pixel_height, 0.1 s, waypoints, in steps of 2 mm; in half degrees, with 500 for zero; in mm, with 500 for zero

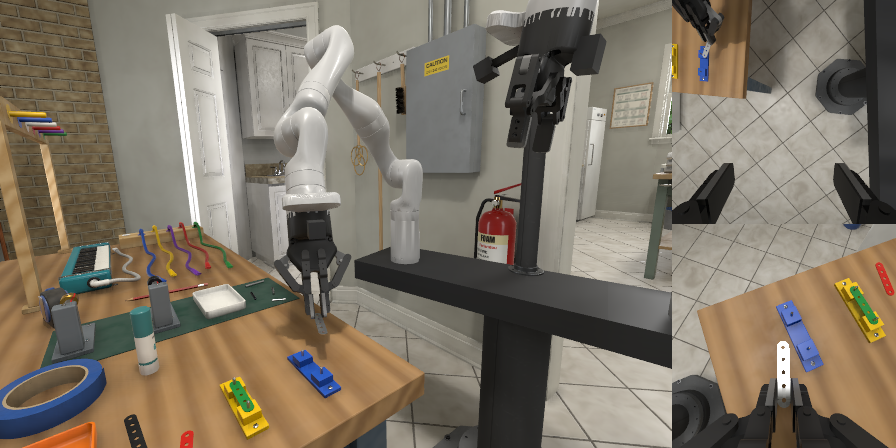R -39 218 481, 8 89 -45, -98 -1 -20, 12. L 266 -19 449, -13 99 4, 76 7 65, 85. Camera 1070, -1 19 98, 100 4 0

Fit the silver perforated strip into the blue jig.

R303319422501459499496 L530140544500500500500
